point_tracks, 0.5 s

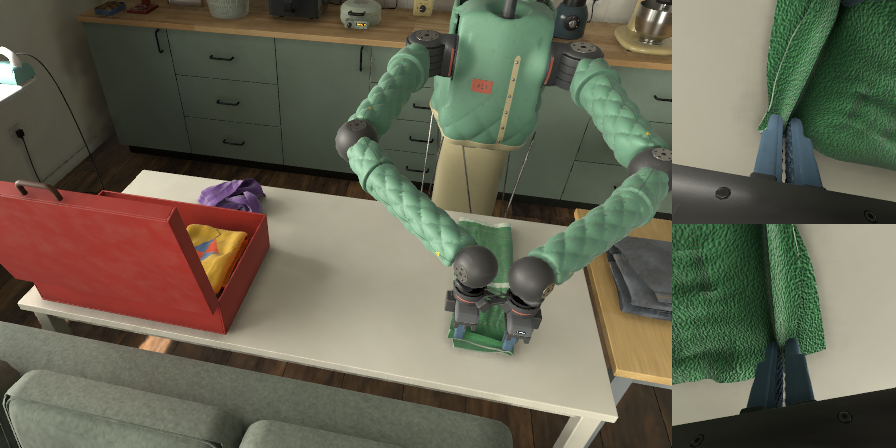R 286 248 1151, 0 77 63, -20 62 -76, 5. L 389 269 1124, -1 77 63, 21 -62 76, 5. Base. Camera 1739, 1 -77 -64
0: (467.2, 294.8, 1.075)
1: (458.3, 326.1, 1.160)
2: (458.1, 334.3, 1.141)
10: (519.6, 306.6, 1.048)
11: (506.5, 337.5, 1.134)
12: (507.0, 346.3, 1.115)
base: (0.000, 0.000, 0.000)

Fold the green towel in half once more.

0: (468.8, 299.3, 1.058)
1: (459.6, 321.6, 1.161)
2: (458.9, 342.3, 1.120)
10: (519.2, 307.8, 1.050)
11: (506.3, 338.7, 1.135)
12: (506.8, 346.8, 1.118)
